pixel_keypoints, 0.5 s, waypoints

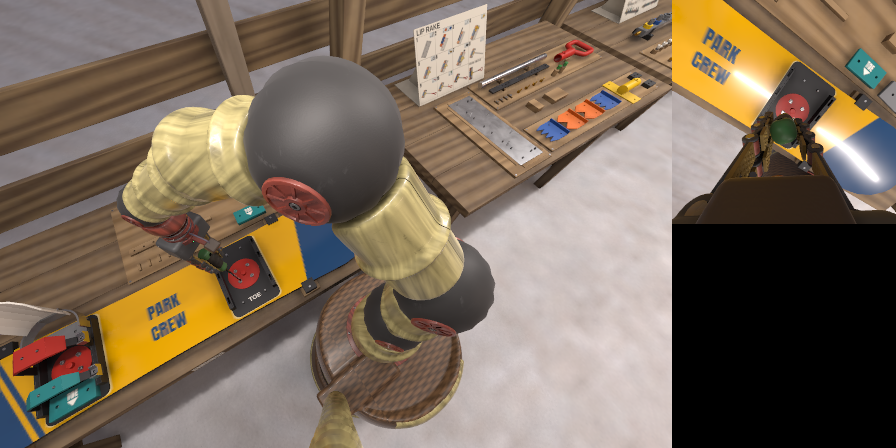R -323 93 705, 0 47 88, 36 -83 44, 32. Base. Camera 865, 0 -48 -88

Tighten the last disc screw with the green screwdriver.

R360518512373555517387540503 B500500500
